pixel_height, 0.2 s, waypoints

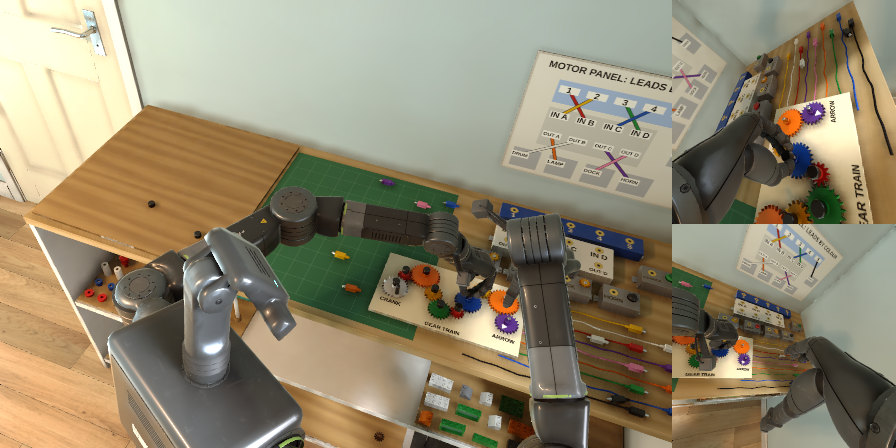R 363 735 579, 0 100 0, 75 0 66, 96, tips 15 -12 123, 21 106 124, 4 106 125, -13 107 122, -28 104 102. L 352 998 759, 0 100 0, -98 0 -17, 11, tips 14 -34 124, 24 -58 125, 7 -60 125, -10 -43 56, -22 -42 51. Base. Camera 1058, 3 72 69, 100 -4 0

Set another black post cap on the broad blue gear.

R528282324 L470292055500500500489t501493498i499503499m500504499r500500500l500500500 B500500500
